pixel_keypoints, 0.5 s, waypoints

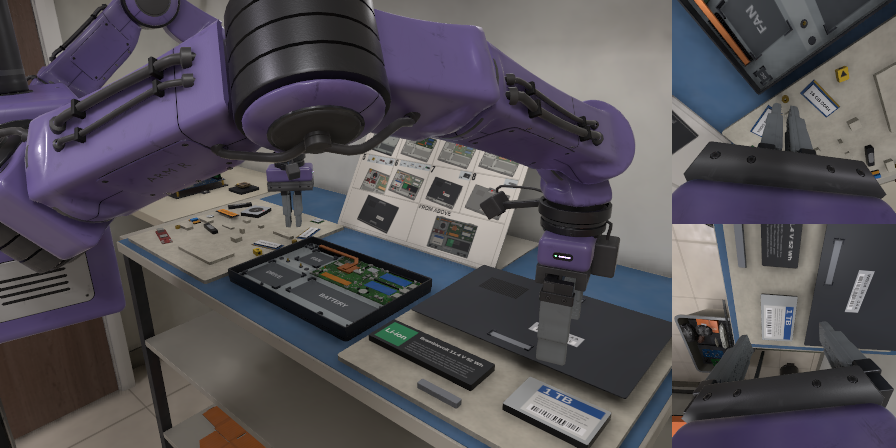R 256 118 595, 4 94 34, 52 -32 80, 94. L -93 -8 1142, 4 94 34, -100 3 3, 11. Base. Camera 445, -4 -94 -35

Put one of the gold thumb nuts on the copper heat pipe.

R733507501 L452417503449497503463496503 B500500500
